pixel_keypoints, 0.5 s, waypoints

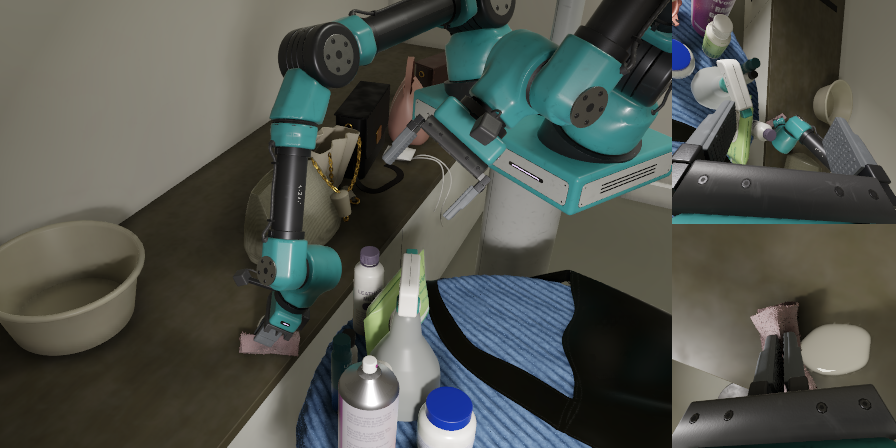R -137 216 1264, -51 72 47, -1 -56 83, 5. L 110 -53 834, -67 72 16, -71 -69 13, 94. Camera 903, 0 -83 -55

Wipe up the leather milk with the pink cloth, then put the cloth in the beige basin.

R458599509428666510429656506 L650332500
